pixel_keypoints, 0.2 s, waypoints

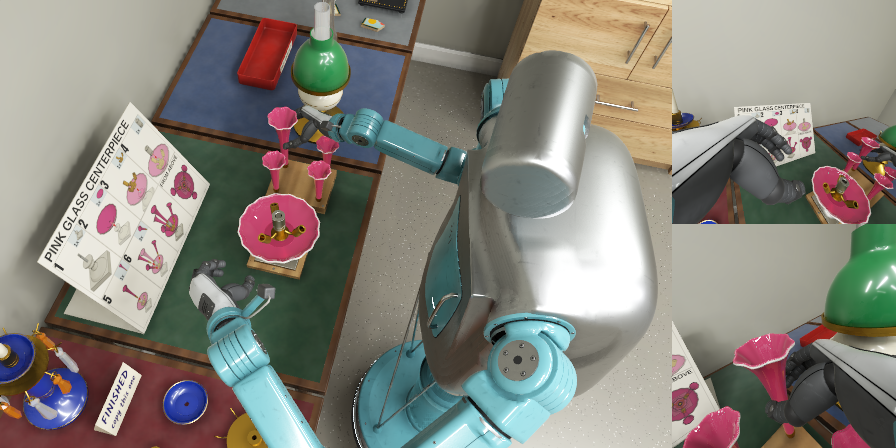R -123 -210 1507, -78 49 38, -28 -82 50, 29, tips 15 25 124, 24 68 125, 6 69 125. L -178 88 1071, 27 -25 93, 92 34 -18, 40, tips 15 -19 125, 24 -74 126, 6 -75 125. Base. Camera 1308, 4 -53 -85

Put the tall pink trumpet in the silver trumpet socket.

R487329500451379501446361499t500503500i500496500m500496500 L365612500412583500383566500t500500500i500500500m500500500
